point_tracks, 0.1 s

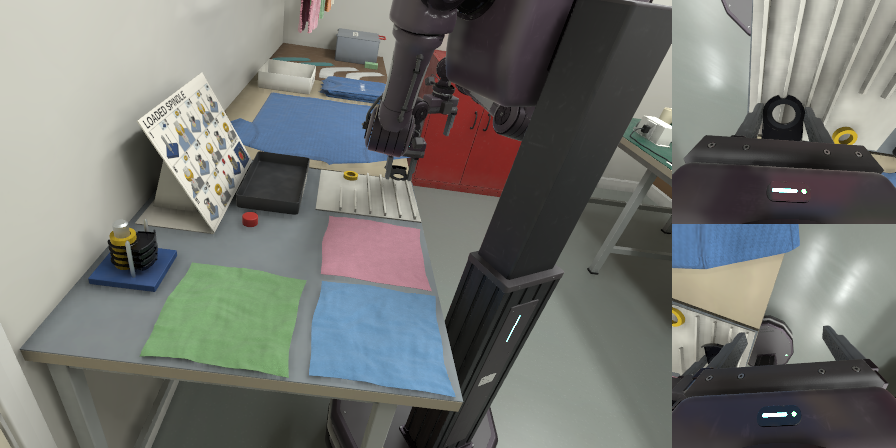R 318 -303 1372, -12 83 54, 90 -14 41, 110. L 191 -148 1267, -12 83 55, -99 -7 -12, 57. Base. Camera 606, 12 -83 -55
0: (440.7, 95.5, 1.306)
1: (415.0, 132.6, 1.345)
2: (446.6, 130.8, 1.399)
10: (405.9, 137.6, 1.201)
11: (385.2, 173.5, 1.262)
12: (409.8, 175.5, 1.271)
base: (0.000, 0.000, 0.000)

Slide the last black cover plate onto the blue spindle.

0: (440.5, 95.6, 1.306)
1: (414.9, 132.6, 1.345)
2: (446.5, 130.8, 1.399)
10: (394.2, 137.4, 1.184)
11: (375.7, 174.6, 1.242)
12: (396.7, 174.9, 1.258)
